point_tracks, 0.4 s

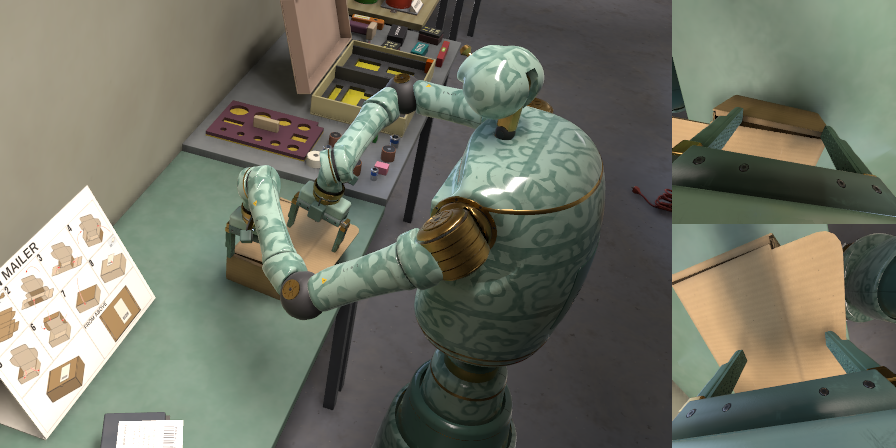R -52 23 1937, -26 71 65, 86 47 -18, 110. L -183 82 1873, -11 79 61, -90 -33 27, 109. Base. Camera 2115, 11 -79 -61
0: (325.4, 194.8, 1.858)
1: (288.7, 219.6, 1.948)
2: (336.7, 246.3, 1.925)
10: (255.9, 217.2, 1.800)
11: (228.1, 249.8, 1.891)
12: (278.8, 269.6, 1.856)
base: (0.000, 0.000, 0.000)

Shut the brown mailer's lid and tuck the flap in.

0: (331.3, 201.8, 1.857)
1: (298.2, 231.1, 1.948)
2: (348.1, 253.3, 1.917)
10: (255.8, 224.0, 1.812)
11: (228.2, 256.2, 1.902)
12: (278.8, 276.0, 1.867)
base: (0.000, 0.000, -0.001)
